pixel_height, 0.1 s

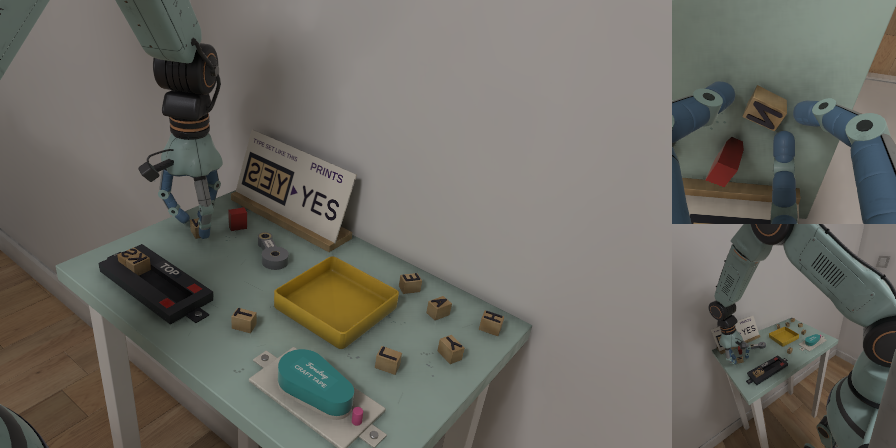R -198 524 870, 0 100 0, -47 0 88, 40, tips 0 -49 147, 15 8 147, -15 9 147. Base. Camera 550, 4 52 86, 100 -7 0

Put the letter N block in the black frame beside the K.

R194214026500500500478t500515500i492496500m508495500
